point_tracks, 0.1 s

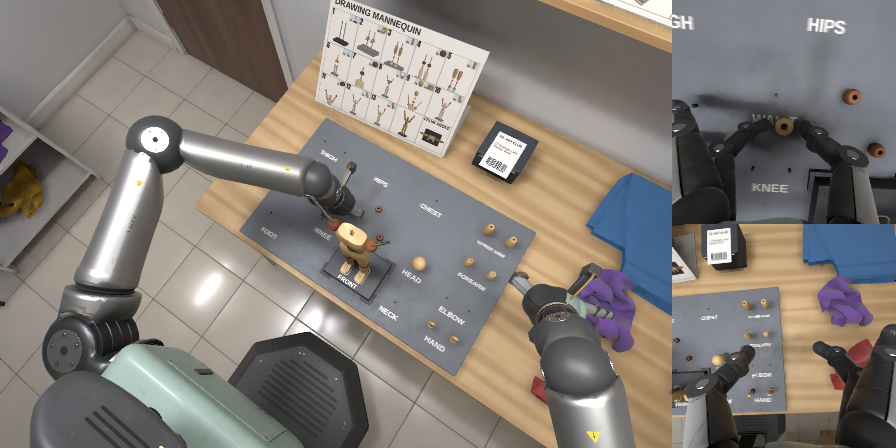R 385 123 754, 35 -14 93, 82 52 -23, 67, tips 0 -43 145, 23 103 129, 0 42 147, -23 102 130. L 26 -49 1094, 23 10 97, 82 51 -25, 31, tips 0 25 144, 23 -102 130, 0 -24 146, -23 -103 129. Base. Camera 1049, -9 -32 -94
0: (553.2, 311.9, 0.643)
1: (521.8, 276.8, 0.764)
2: (566.4, 303.2, 0.744)
3: (0.000, -0.043, 0.145)
4: (0.023, 0.103, 0.129)
5: (0.000, 0.042, 0.147)
6: (-0.023, 0.102, 0.130)
10: (334.6, 197.4, 0.978)
11: (352.9, 209.6, 1.088)
12: (337.0, 200.1, 1.101)
13: (0.000, 0.025, 0.144)
14: (0.023, -0.102, 0.130)
15: (0.000, -0.024, 0.146)
16: (-0.023, -0.103, 0.129)
base: (0.000, 0.000, 0.000)

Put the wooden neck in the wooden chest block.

0: (553.2, 311.9, 0.643)
1: (521.7, 276.8, 0.764)
2: (566.5, 303.2, 0.744)
6: (-0.023, 0.103, 0.129)
10: (334.4, 197.4, 0.978)
11: (351.4, 208.8, 1.089)
12: (338.2, 200.9, 1.100)
13: (0.000, 0.021, 0.145)
14: (0.023, -0.103, 0.130)
15: (0.000, -0.019, 0.146)
